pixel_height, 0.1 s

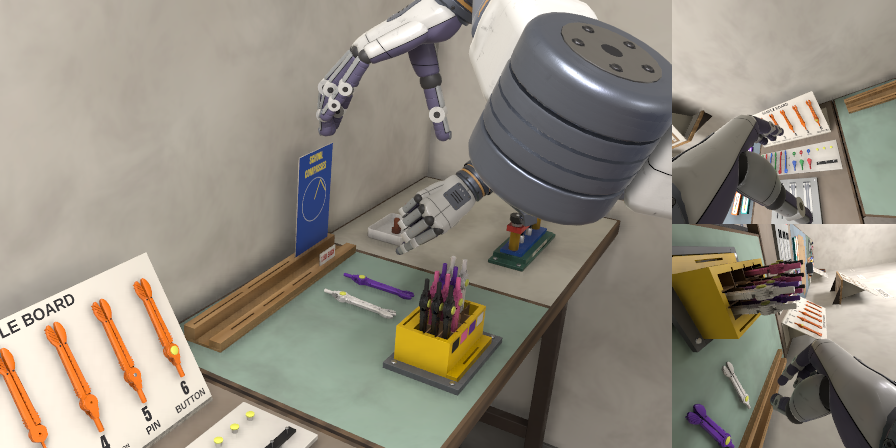R 136 521 1149, -64 73 23, -43 -8 -90, 4, tips 15 33 124, 16 61 126, 6 43 74, -10 40 66, -21 39 59. L 61 210 769, 0 100 0, 98 0 -18, 96, tips 15 12 123, 21 -106 124, 4 -106 125, -13 -107 122, -28 -104 102. Base. Camera 643, 1 39 92, 100 -4 0

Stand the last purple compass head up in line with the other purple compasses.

R386250094494503480501t500500500i500500499m500500499r500501500l499500499 L386124432500500500500 B500500500
